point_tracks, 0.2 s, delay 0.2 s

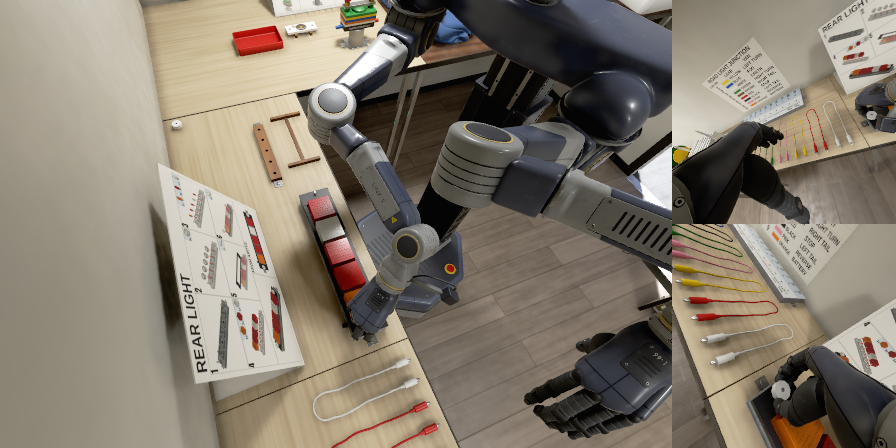R 76 221 732, -4 49 87, -63 67 -41, 18, tips 12 30 124, 25 63 125, 6 64 125, -10 41 61, -21 40 55. L 312 208 465, -4 49 87, 79 -52 33, 96, tips 15 12 123, 21 -106 124, 4 -106 125, -13 -107 122, -28 -104 102. Base. Camera 792, 4 -49 -87
0: (377.9, 309.2, 0.628)
1: (374.6, 317.1, 0.740)
2: (364.4, 330.9, 0.725)
3: (0.012, 0.030, 0.124)
4: (0.025, 0.063, 0.125)
5: (0.006, 0.064, 0.125)
6: (-0.010, 0.041, 0.061)
7: (-0.021, 0.040, 0.055)
10: (629.9, 361.5, 0.360)
11: (582.9, 345.9, 0.484)
12: (535.2, 401.6, 0.446)
13: (0.015, 0.012, 0.123)
14: (0.021, -0.106, 0.124)
15: (0.004, -0.106, 0.125)
16: (-0.013, -0.107, 0.122)
17: (-0.028, -0.104, 0.102)
base: (0.000, 0.000, 0.000)

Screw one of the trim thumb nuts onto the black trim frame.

0: (377.9, 309.2, 0.628)
1: (373.3, 321.4, 0.735)
2: (364.9, 326.2, 0.729)
3: (0.020, 0.063, 0.110)
4: (0.021, 0.045, 0.119)
5: (0.005, 0.046, 0.117)
6: (-0.010, 0.042, 0.057)
7: (-0.021, 0.040, 0.052)
10: (629.3, 361.1, 0.360)
11: (582.6, 345.7, 0.484)
12: (534.9, 401.4, 0.446)
